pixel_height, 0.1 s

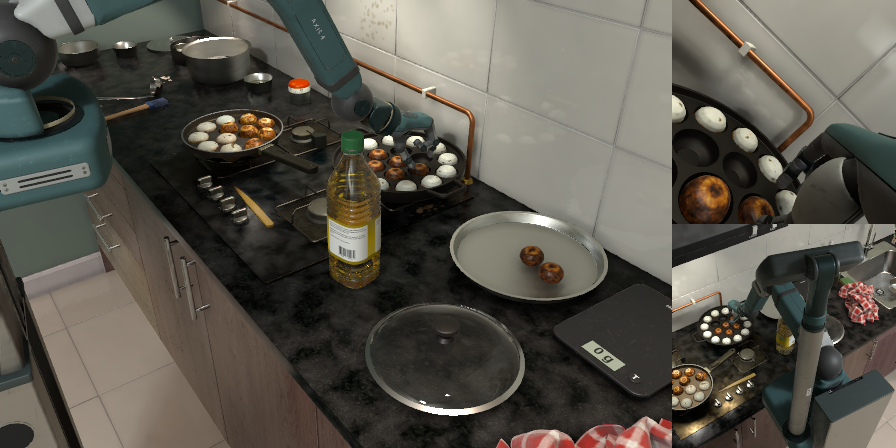R 157 616 1187, 25 96 13, 84 -29 46, 19, tips 15 23 124, 15 71 126, 7 44 74. Base. Camera 708, -2 55 84, 100 3 0

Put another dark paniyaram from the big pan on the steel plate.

R420161079500500500499t500500500i500501500m500500500 B500500500
